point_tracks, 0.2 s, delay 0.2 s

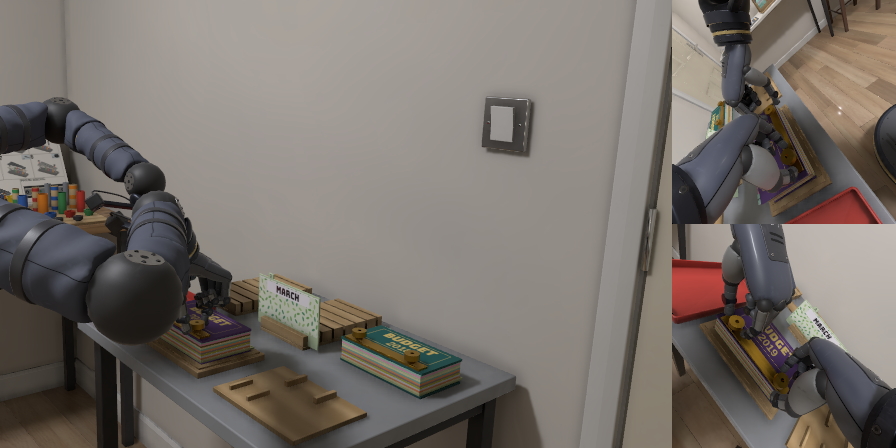R -229 159 1139, -5 98 21, 46 -17 87, 19, tips 15 23 124, 15 70 126, 6 44 74, -10 40 66, -22 39 60. L -306 136 1228, -5 98 21, -62 -20 76, 18, tips 15 -24 125, 15 -70 125, 6 -43 74, -10 -40 66, -21 -39 59. Base. Camera 482, 4 -98 -21
0: (195.2, 249.3, 1.114)
1: (187.3, 323.9, 1.122)
2: (202.4, 317.1, 1.156)
3: (0.015, 0.023, 0.124)
4: (0.015, 0.070, 0.126)
5: (0.006, 0.044, 0.074)
6: (-0.010, 0.040, 0.066)
7: (-0.022, 0.039, 0.060)
10: (161.5, 233.9, 1.202)
11: (156.8, 297.2, 1.242)
12: (166.2, 303.3, 1.213)
13: (0.015, -0.024, 0.125)
14: (0.015, -0.070, 0.125)
15: (0.006, -0.043, 0.074)
16: (-0.010, -0.040, 0.066)
17: (-0.021, -0.039, 0.059)
base: (0.000, 0.000, 0.000)

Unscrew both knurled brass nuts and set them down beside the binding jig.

0: (195.4, 249.7, 1.115)
1: (186.0, 321.8, 1.134)
2: (204.9, 319.8, 1.146)
3: (0.015, 0.028, 0.124)
4: (0.015, 0.064, 0.126)
5: (0.006, 0.043, 0.075)
10: (160.9, 234.3, 1.203)
11: (163.4, 297.6, 1.243)
12: (158.9, 303.3, 1.213)
13: (0.015, -0.029, 0.125)
14: (0.015, -0.065, 0.125)
15: (0.006, -0.044, 0.074)
16: (-0.010, -0.040, 0.065)
17: (-0.021, -0.039, 0.060)
